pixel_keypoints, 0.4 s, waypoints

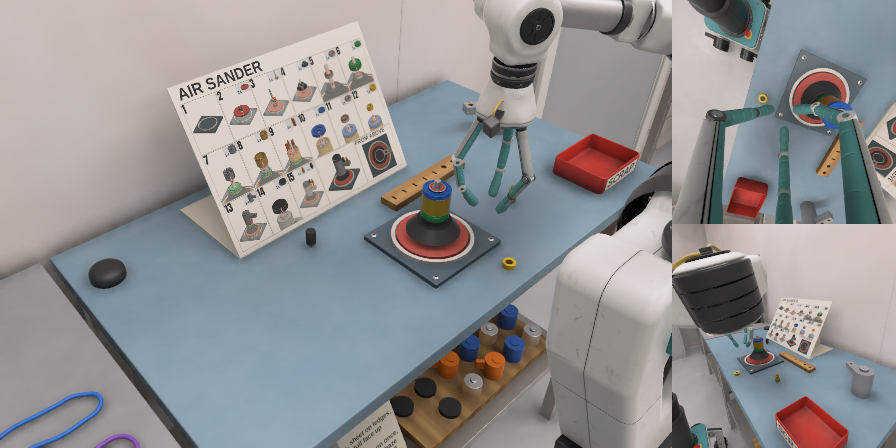R 243 -41 987, 0 78 62, -54 -52 66, 34, tips 0 -24 200, 20 11 200, -20 12 199. Base. Camera 705, -1 -78 -62

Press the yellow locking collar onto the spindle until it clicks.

R687439530687545526662515529t500500500i501500500m500500500 B500500500
